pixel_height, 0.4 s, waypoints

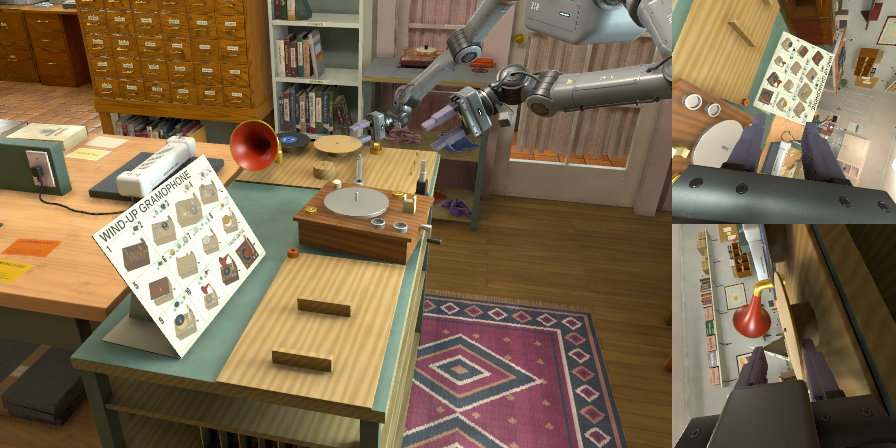R 62 737 1976, -81 14 -56, 11 99 8, 43. L 211 454 1216, -85 47 -24, -47 -88 -5, 43. Base. Camera 798, 0 49 87, 100 1 0

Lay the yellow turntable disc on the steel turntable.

R353134062500500500457 B500500500
